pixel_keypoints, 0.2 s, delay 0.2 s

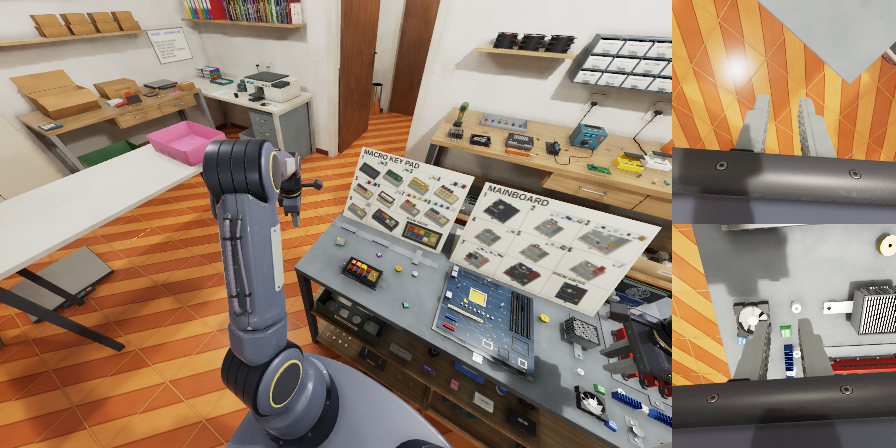R 605 301 493, -1 69 72, 49 -62 61, 24. L -140 -14 794, 0 70 72, 6 72 -70, 24. Base. Camera 695, 0 -70 -72

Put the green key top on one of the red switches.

R846722537792754531786724530 L455453500 B500500500
